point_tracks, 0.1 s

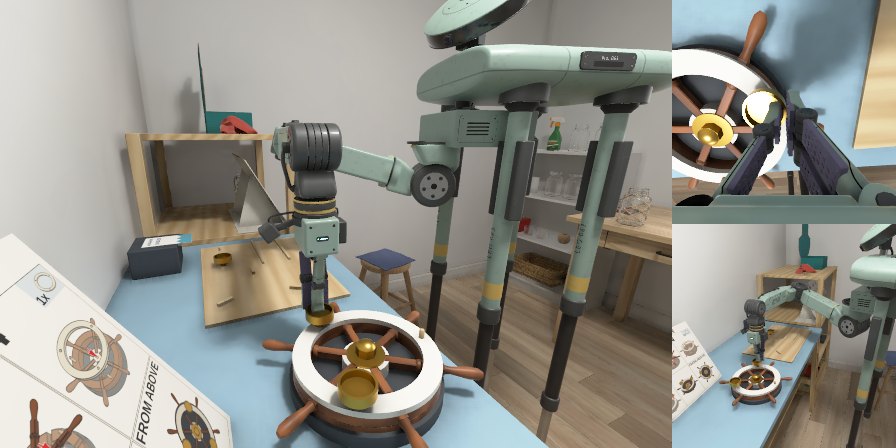R -33 126 509, 0 96 28, -31 -26 91, 4. Base. Camera 1144, 0 -96 -28
0: (314.2, 229.8, 0.476)
1: (317.3, 302.6, 0.498)
2: (313.6, 295.4, 0.520)
base: (0.000, 0.000, 0.000)

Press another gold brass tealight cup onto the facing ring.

0: (314.0, 228.1, 0.476)
1: (318.4, 303.2, 0.491)
2: (312.5, 292.0, 0.526)
